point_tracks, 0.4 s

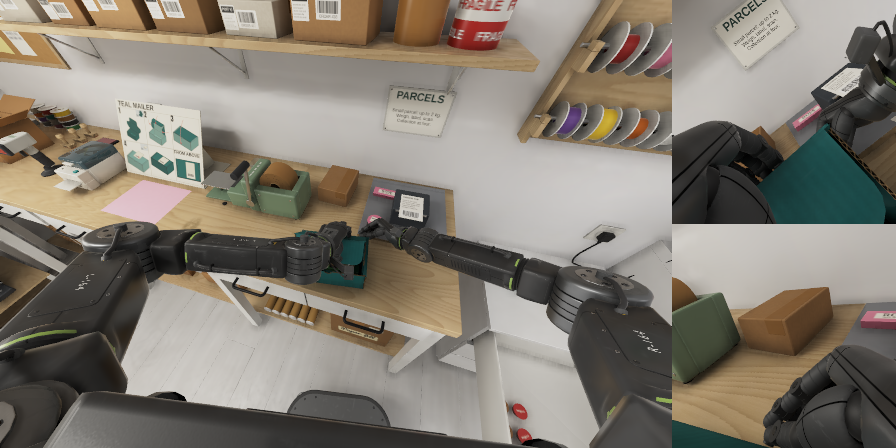R 85 33 713, -82 33 46, 6 -75 66, 0, tips 12 37 105, 18 44 106, 3 42 105, -11 42 102, -23 44 92. L 19 57 586, 21 43 88, -30 88 -36, 55, tips 14 -5 104, 17 -72 105, 3 -73 105, -11 -73 102, -23 -74 91. Base. Head 6 49. Camera 1482, 0 -66 -75
0: (397.5, 220.5, 0.657)
1: (361.7, 235.8, 0.707)
2: (361.6, 230.9, 0.720)
3: (0.012, 0.037, 0.105)
4: (0.018, 0.044, 0.106)
5: (0.003, 0.042, 0.105)
6: (-0.011, 0.042, 0.102)
7: (-0.023, 0.044, 0.092)
10: (332.3, 225.3, 0.481)
11: (338.1, 258.2, 0.573)
12: (346.5, 231.8, 0.600)
13: (0.014, -0.005, 0.104)
14: (0.017, -0.072, 0.105)
15: (0.003, -0.073, 0.105)
16: (-0.011, -0.073, 0.102)
17: (-0.023, -0.074, 0.091)
base: (0.000, 0.000, 0.000)
head: (0.098, 0.851)

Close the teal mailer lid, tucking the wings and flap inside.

0: (397.5, 220.5, 0.658)
1: (361.7, 235.8, 0.707)
2: (361.6, 230.9, 0.720)
3: (0.013, 0.041, 0.104)
4: (0.017, 0.041, 0.105)
5: (0.003, 0.040, 0.104)
6: (-0.011, 0.043, 0.102)
10: (327.7, 248.6, 0.489)
11: (337.3, 268.2, 0.595)
12: (344.8, 241.1, 0.607)
13: (0.011, -0.006, 0.104)
14: (0.017, -0.073, 0.105)
17: (-0.023, -0.075, 0.092)
head: (0.097, 0.850)
